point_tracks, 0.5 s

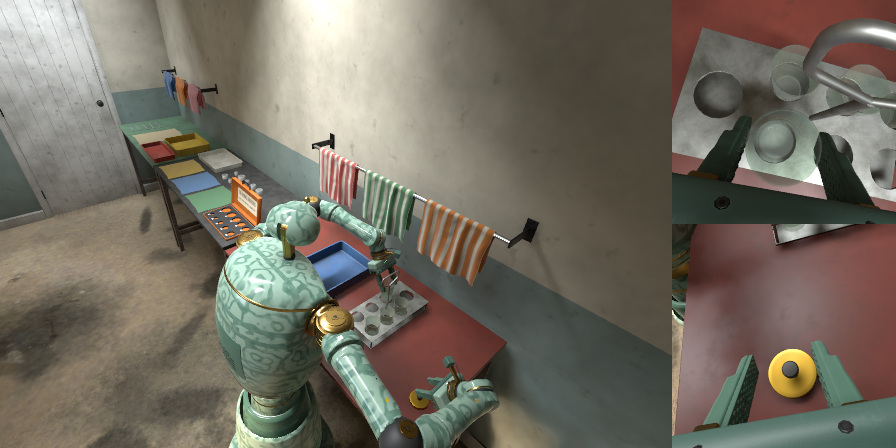R 278 506 1054, -46 28 84, 78 -33 54, 50. L 214 249 1381, 30 94 17, -76 34 -56, 58. Base. Camera 1084, 2 -84 -55
0: (453.8, 391.0, 0.953)
1: (417.3, 392.6, 1.035)
2: (431.7, 379.5, 1.073)
10: (379.4, 257.0, 1.361)
11: (381.0, 288.5, 1.360)
12: (394.0, 280.0, 1.403)
base: (0.000, 0.000, 0.000)

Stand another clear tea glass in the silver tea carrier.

0: (453.7, 391.0, 0.953)
1: (417.2, 392.6, 1.035)
2: (431.6, 379.4, 1.073)
10: (379.7, 259.5, 1.366)
11: (381.6, 290.7, 1.366)
12: (393.9, 282.5, 1.408)
